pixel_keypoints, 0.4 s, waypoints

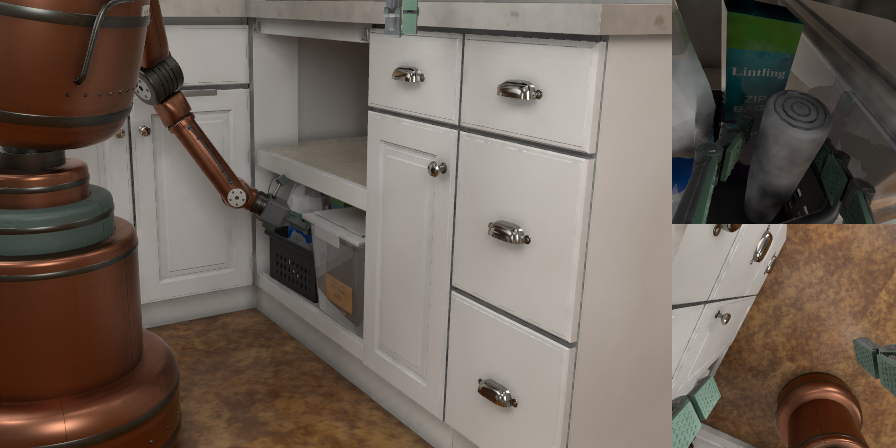R 108 -310 1313, -1 96 27, -26 26 -93, 138. L -30 26 2139, 88 41 23, 13 27 -96, 71. Camera 772, 1 -96 -27

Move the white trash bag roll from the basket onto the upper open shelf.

R567121500 L448485500490518505487508495
